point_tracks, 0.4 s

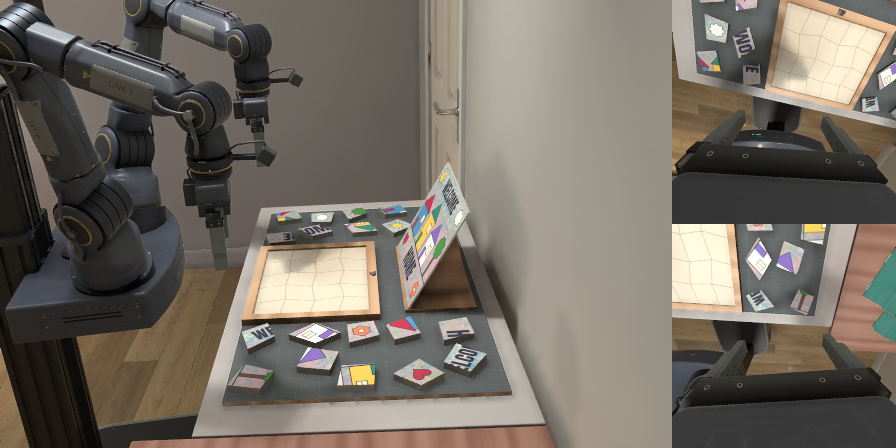R -182 35 1117, 6 92 40, 13 39 -91, 110. L -158 -150 1465, 6 92 39, 13 38 -91, 110. Base. Camera 697, -6 -92 -39
0: (211.0, 173.4, 1.069)
1: (221.1, 228.7, 1.176)
2: (219.9, 262.6, 1.057)
10: (253.5, 94.1, 1.418)
11: (260.5, 160.5, 1.406)
12: (258.2, 142.3, 1.524)
base: (0.000, 0.000, 0.000)

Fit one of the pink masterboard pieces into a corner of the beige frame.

0: (210.9, 174.2, 1.068)
1: (221.0, 229.3, 1.175)
2: (219.8, 263.5, 1.056)
10: (253.3, 94.2, 1.416)
11: (260.3, 160.7, 1.404)
12: (258.1, 142.3, 1.523)
base: (0.029, -0.057, -0.139)
